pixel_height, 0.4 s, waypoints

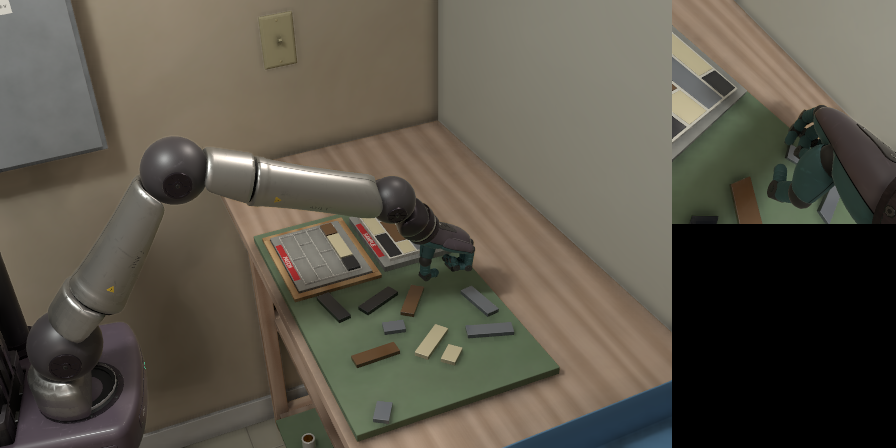R 135 915 1177, 0 100 -1, 89 0 45, 16, tips 17 25 106, 17 69 108, 6 43 74, -10 40 66, -21 39 59. Base. Camera 969, -4 56 83, 100 7 0

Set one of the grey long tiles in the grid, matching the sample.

R478294035501495500499t500500500i500500500m500500500r500500500l501500499 B500500500
